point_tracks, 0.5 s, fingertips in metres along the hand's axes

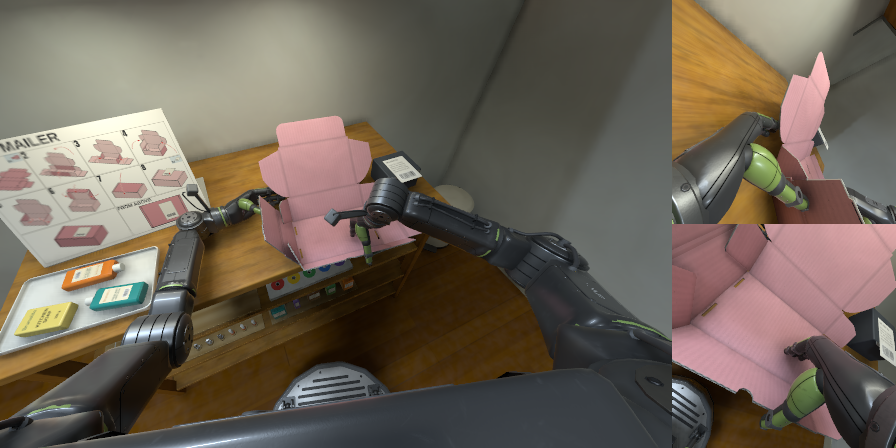R 67 57 628, 8 80 59, -26 -56 79, 96, tips 16 -11 123, 21 104 125, 4 109 124, -13 109 121, -28 106 101. L -172 -65 679, 100 3 -6, -7 64 -77, 96, tips 15 16 122, 21 -106 124, 4 -110 124, -12 -109 121, -28 -106 101. Base. Head -7 52. Camera 1360, 0 -62 -78
0: (359.5, 206.4, 0.557)
1: (368.2, 259.2, 0.583)
2: (353.3, 231.5, 0.674)
3 thumb: (0.016, -0.011, 0.123)
4 index: (0.021, 0.104, 0.125)
5 middle: (0.004, 0.109, 0.124)
6 ring: (-0.013, 0.109, 0.121)
7 little: (-0.028, 0.106, 0.101)
10: (234.6, 199.2, 0.686)
11: (269.6, 212.6, 0.635)
12: (280.2, 189.6, 0.724)
13 thumb: (0.015, 0.016, 0.122)
14 index: (0.021, -0.106, 0.124)
15 middle: (0.004, -0.110, 0.124)
16 ring: (-0.012, -0.109, 0.121)
17 little: (-0.028, -0.106, 0.101)
base: (0.000, 0.000, 0.000)
head: (-0.120, 0.900)

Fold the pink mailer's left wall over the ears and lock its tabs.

0: (358.7, 207.9, 0.566)
1: (365.2, 261.1, 0.586)
2: (353.7, 233.9, 0.681)
3 thumb: (0.016, -0.007, 0.124)
4 index: (0.021, 0.107, 0.124)
5 middle: (0.003, 0.116, 0.124)
6 ring: (-0.013, 0.108, 0.121)
7 little: (-0.027, 0.104, 0.103)
10: (243.5, 199.0, 0.684)
11: (279.1, 211.1, 0.630)
12: (288.7, 189.6, 0.722)
13 thumb: (0.015, 0.013, 0.123)
15 middle: (0.004, -0.106, 0.125)
16 ring: (-0.012, -0.107, 0.122)
17 little: (-0.028, -0.104, 0.103)
